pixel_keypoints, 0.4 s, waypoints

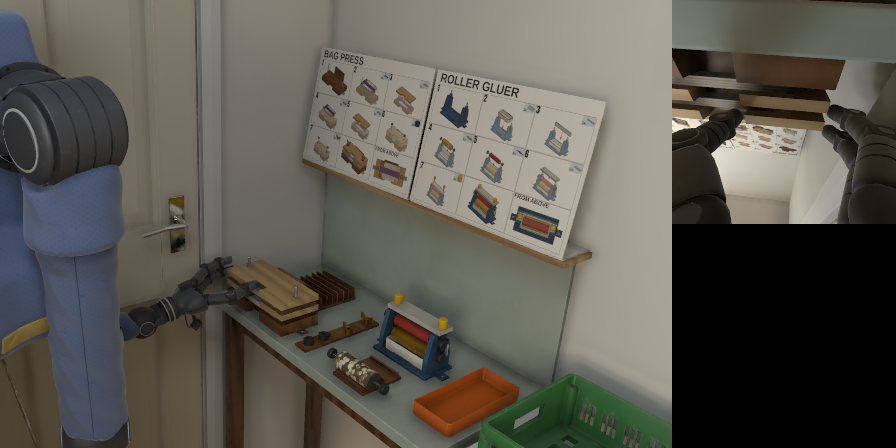R -251 133 1769, 81 -39 44, -57 -33 75, 110, tips 0 -67 177, 15 66 178, -15 65 178. Base. Camera 837, 5 -94 -35

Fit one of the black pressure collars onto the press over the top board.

R351607487406593487380562490t500499500i500500500m500500500 B500500500
